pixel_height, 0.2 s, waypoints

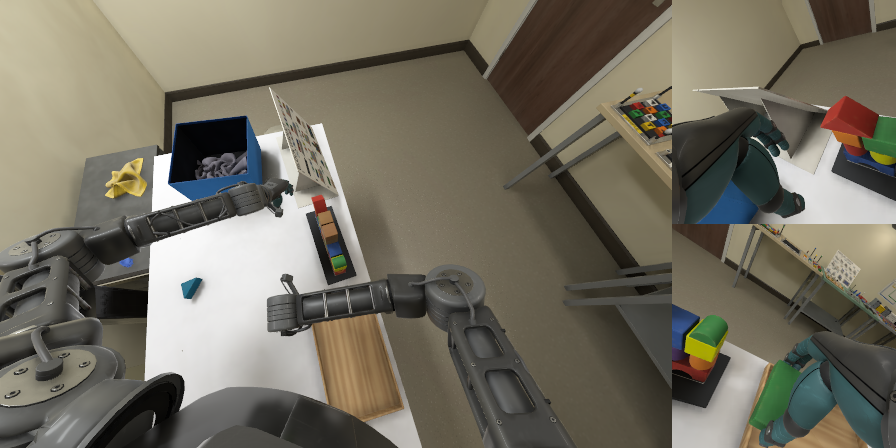R -14 732 23, 0 100 0, 99 0 10, 80, tips 15 0 125, 23 94 126, 6 94 125, -10 43 56. L -182 711 364, 2 100 0, -30 1 -95, 60, tips 15 -9 124, 24 -84 126, 6 -84 126, -10 -40 66. Base. Head 17 69. Camera 903, 0 93 36, 100 0 0

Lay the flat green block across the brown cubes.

R330295184500481500485t503547494i498475499m500475496r500500500 L284200193t500501500i500499500m500499500r500500499
